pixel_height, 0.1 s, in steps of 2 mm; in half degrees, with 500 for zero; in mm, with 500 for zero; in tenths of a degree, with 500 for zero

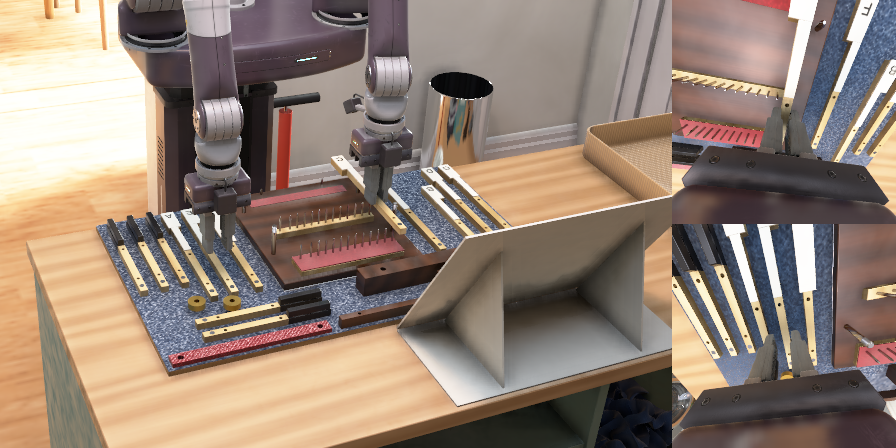R -130 993 1526, 0 100 0, 91 0 42, 22. L 131 968 1665, -1 100 1, 91 0 41, 11. Base. Camera 1919, 3 53 85, 100 -6 0

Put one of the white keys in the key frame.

R216241463 L376194474499499500489 B500500500
